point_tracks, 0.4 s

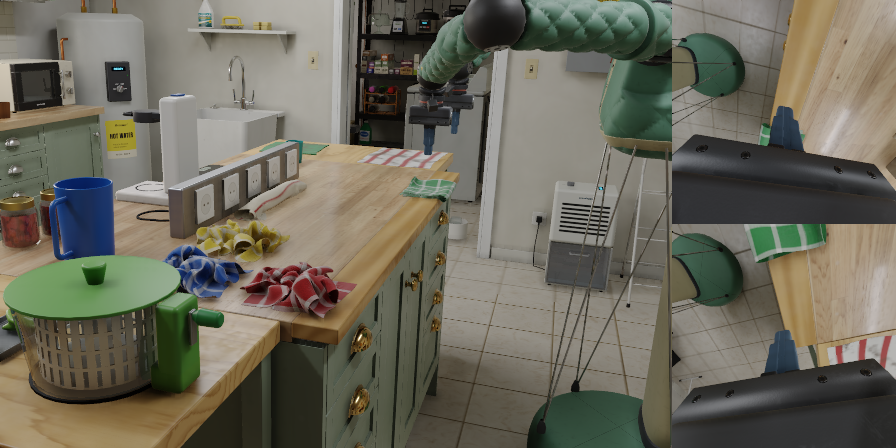R 398 -317 2232, -2 96 28, -95 -11 31, 0. L 255 -203 1832, -2 96 28, -95 -11 30, 0. Base. Camera 1400, 2 -96 -28
0: (455.8, 92.9, 2.199)
1: (456.2, 129.3, 2.229)
2: (450.3, 128.9, 2.235)
10: (430.1, 105.7, 1.798)
11: (423.8, 149.2, 1.835)
12: (430.9, 149.8, 1.829)
base: (0.000, 0.000, 0.000)

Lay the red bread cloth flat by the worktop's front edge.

0: (455.9, 92.9, 2.200)
1: (456.3, 129.2, 2.230)
2: (450.4, 128.8, 2.236)
10: (430.3, 105.6, 1.799)
11: (423.9, 149.1, 1.836)
12: (431.1, 149.7, 1.830)
base: (0.002, 0.051, -0.002)
